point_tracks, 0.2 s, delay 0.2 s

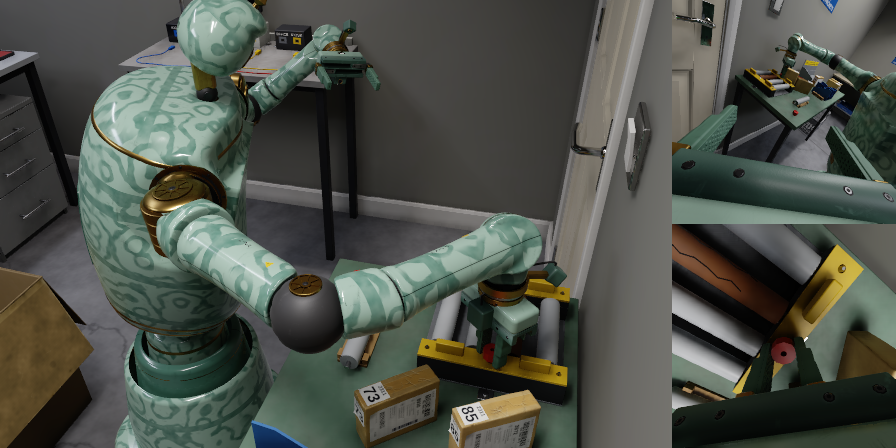R 238 197 925, 4 82 56, 48 48 -73, 26. L 39 -326 1409, 28 66 -70, -94 6 -32, 110. Base. Camera 760, -4 -83 -56
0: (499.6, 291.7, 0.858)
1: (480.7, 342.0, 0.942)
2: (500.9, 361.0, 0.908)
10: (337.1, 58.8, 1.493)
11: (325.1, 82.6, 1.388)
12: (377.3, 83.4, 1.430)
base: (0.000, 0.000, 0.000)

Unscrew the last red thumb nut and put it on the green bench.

0: (499.4, 291.2, 0.858)
1: (484.7, 350.5, 0.927)
2: (498.1, 351.1, 0.924)
10: (337.2, 58.8, 1.493)
11: (325.3, 82.7, 1.388)
12: (377.5, 83.5, 1.430)
